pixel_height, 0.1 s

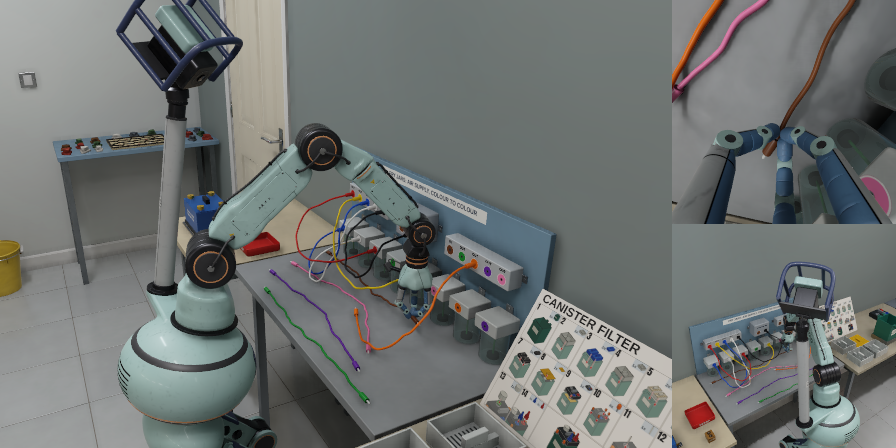R 215 814 1389, 0 100 1, 93 0 36, 0, tips 0 -14 146, 3 2 147, -5 4 142. Base. Camera 871, 0 37 93, 100 0 0

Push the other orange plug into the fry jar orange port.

R412312059500500500514t500521488i475485477m516490488 B500500500
